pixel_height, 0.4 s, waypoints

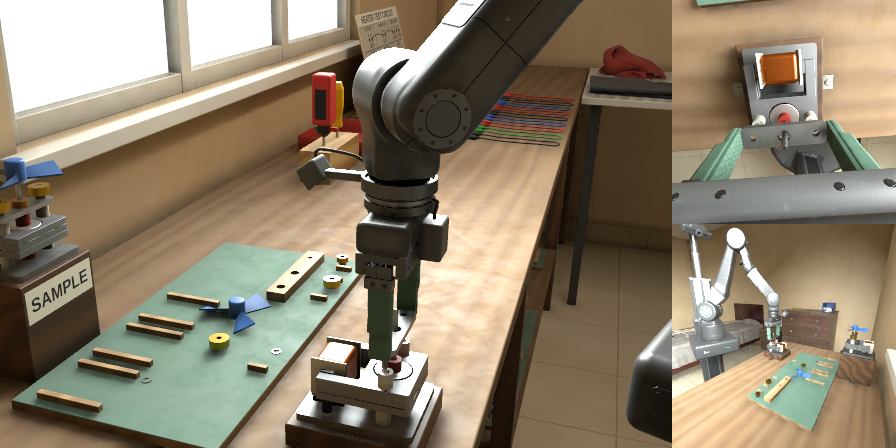R 58 341 637, 0 100 0, 34 0 94, 85. Base. Camera 466, 0 35 94, 100 0 0

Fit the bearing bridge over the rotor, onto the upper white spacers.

R394329118500500500490 B500500500
